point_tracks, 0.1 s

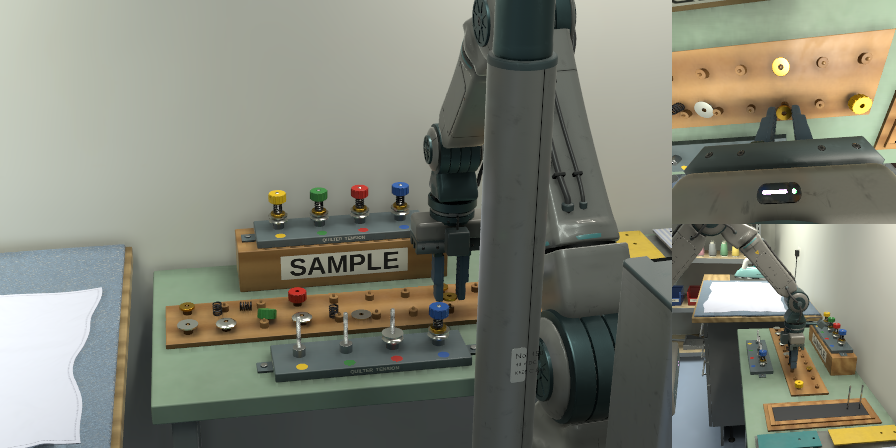R 167 99 1647, 1 92 40, 99 -7 12, 22. Base. Camera 791, -2 -92 -40
0: (451.0, 214.9, 1.599)
1: (434.5, 291.1, 1.644)
2: (462.4, 289.0, 1.649)
base: (0.000, 0.000, 0.000)

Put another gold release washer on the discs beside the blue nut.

0: (440.8, 204.0, 1.569)
1: (431.9, 281.4, 1.616)
2: (445.4, 280.4, 1.618)
